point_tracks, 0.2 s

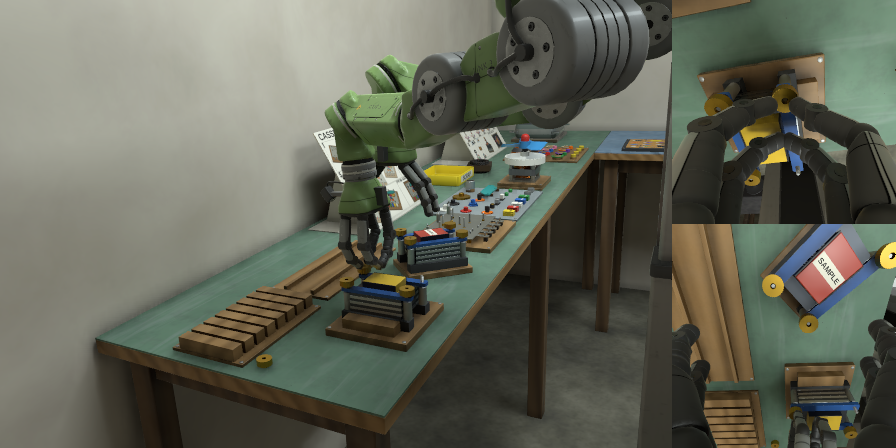R 120 -35 1205, 7 96 28, 86 8 -50, 126, tips 18 -80 143, 18 80 143, -18 80 143, -18 -80 143. L 63 65 1053, 15 97 22, 65 -26 71, 9, tips 19 11 145, 18 -14 145, -18 -4 146, -18 5 145. Base. Camera 464, -7 -96 -28
0: (391.1, 147.5, 1.172)
1: (362.2, 203.7, 1.242)
2: (427.6, 208.3, 1.169)
3: (0.018, -0.080, 0.143)
4: (0.018, 0.080, 0.143)
5: (-0.018, 0.080, 0.143)
6: (-0.018, -0.080, 0.143)
10: (361.5, 194.0, 1.027)
11: (375.6, 257.3, 1.063)
12: (365.7, 262.3, 1.043)
13: (0.019, 0.011, 0.145)
14: (0.018, -0.014, 0.145)
15: (-0.018, -0.004, 0.146)
16: (-0.018, 0.005, 0.145)
base: (0.000, 0.000, 0.000)

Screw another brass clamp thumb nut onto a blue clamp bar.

0: (390.9, 147.5, 1.172)
1: (362.1, 203.8, 1.242)
2: (427.5, 208.3, 1.169)
4: (0.018, 0.080, 0.144)
5: (-0.018, 0.079, 0.144)
6: (-0.018, -0.079, 0.144)
10: (359.9, 195.7, 1.026)
11: (371.7, 261.3, 1.052)
12: (361.3, 263.4, 1.046)
13: (0.018, -0.010, 0.134)
14: (0.018, 0.019, 0.127)
15: (-0.018, 0.028, 0.124)
16: (-0.018, -0.025, 0.125)
